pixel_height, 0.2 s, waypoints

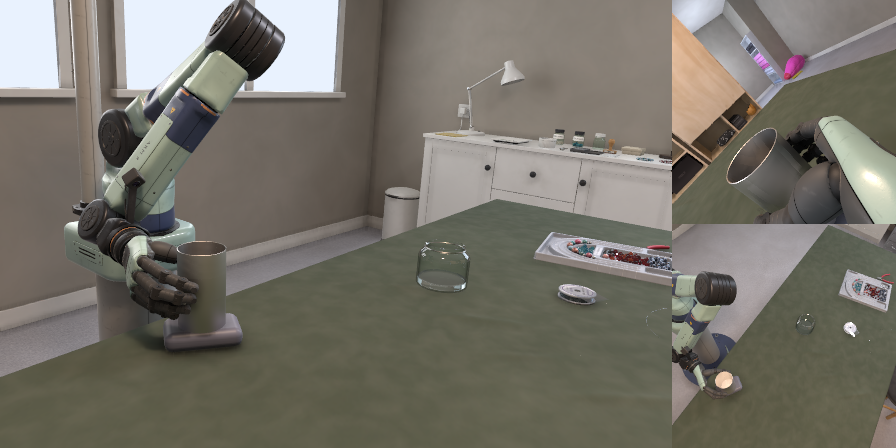R -176 300 766, 96 22 -16, -16 -3 -99, 77, tips 17 1 125, 21 93 126, 5 92 126, -13 92 122, -28 91 108. Camera 398, 2 26 97, 100 -6 0

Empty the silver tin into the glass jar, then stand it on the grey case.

R200279098500500500505t499496500i500503500m500504500r501505500l500506498
